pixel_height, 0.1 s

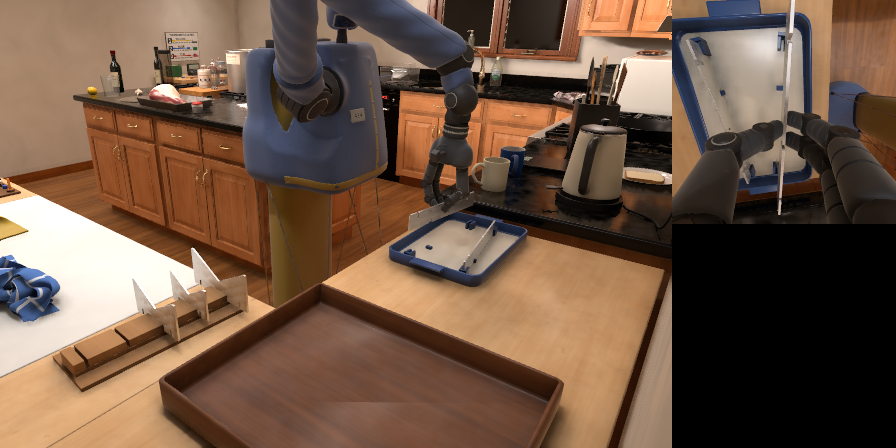R 275 420 1155, -6 100 5, -69 -8 72, 0, tips 0 -11 176, 15 9 177, -15 9 178. Base. Camera 537, 0 38 92, 100 -1 0

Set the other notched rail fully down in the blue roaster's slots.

R441207107501500499500t500526484i500478488m500479489 B500500500
